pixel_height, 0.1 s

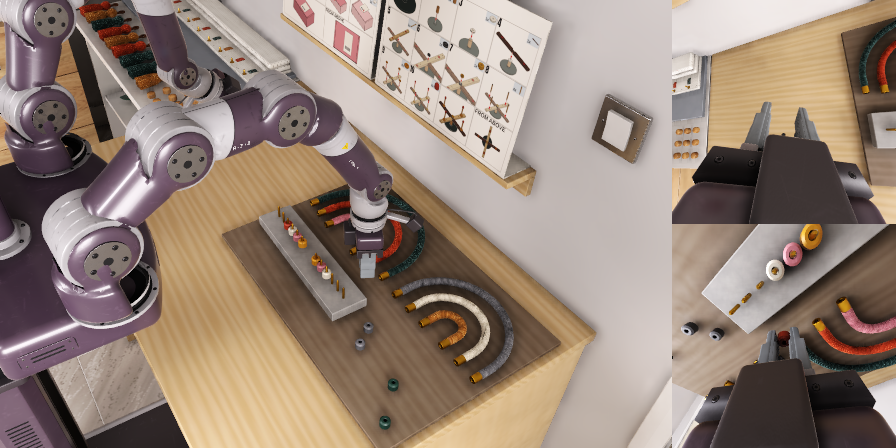R 63 908 870, 1 100 0, -5 0 100, 18. L -202 770 1230, 49 72 49, 30 39 -87, 36. Base. Camera 973, 0 67 74, 100 0 0

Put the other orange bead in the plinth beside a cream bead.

R362263073500518500494 L246110203 B500500500
